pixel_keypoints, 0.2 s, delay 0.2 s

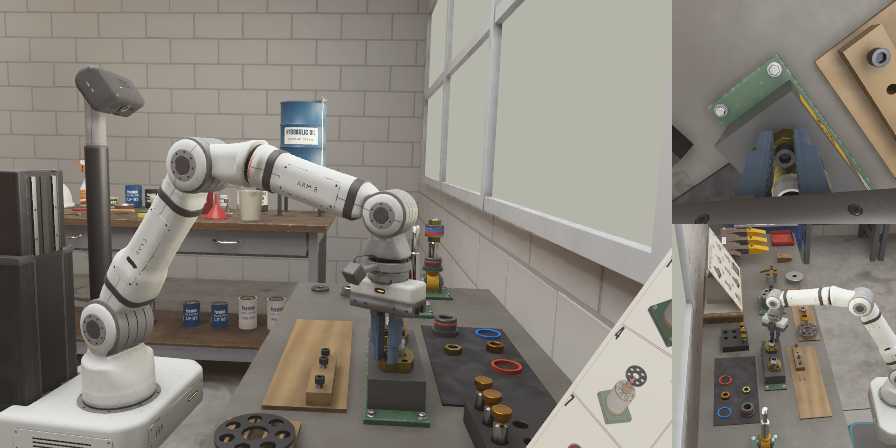R 78 205 819, -2 99 13, -81 -9 58, 16. Base. Camera 397, 2 -99 -13

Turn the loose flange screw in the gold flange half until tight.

R549579506550698488544680524 B500500500
